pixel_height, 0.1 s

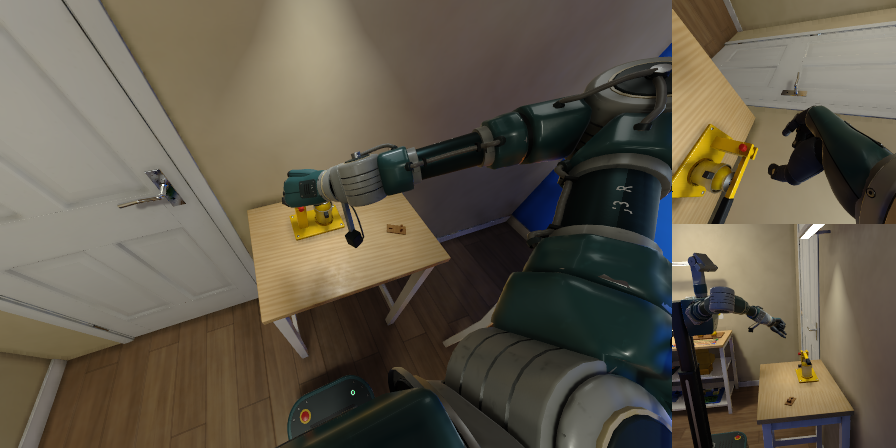R -80 392 395, -12 71 70, -99 -1 -15, 33, tips 15 14 125, 15 79 125, 6 43 74, -10 40 66, -22 39 59. Camera 651, 0 78 62, 100 0 0

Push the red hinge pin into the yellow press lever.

done
